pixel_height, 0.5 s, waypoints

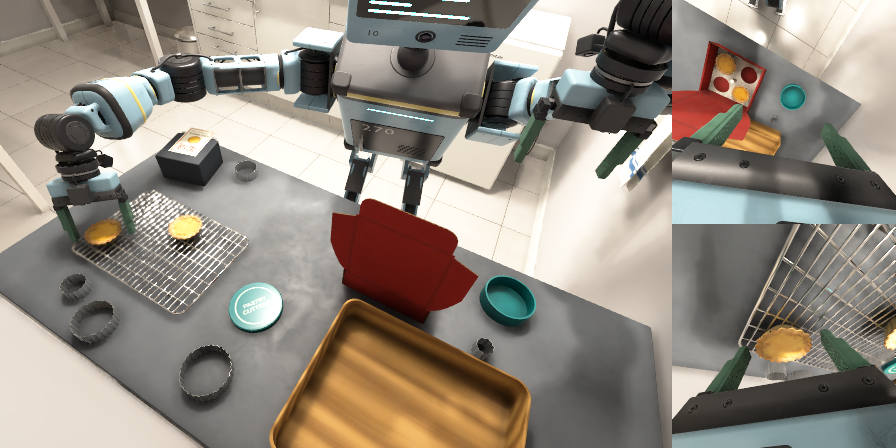R -467 587 472, 10 91 -40, 97 0 26, 98. L 358 299 408, 0 100 0, 97 0 -24, 110. Base. Camera 628, 4 75 66, 100 -6 0

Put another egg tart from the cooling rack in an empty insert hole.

R102230041500500500464 L561160329 B500500500
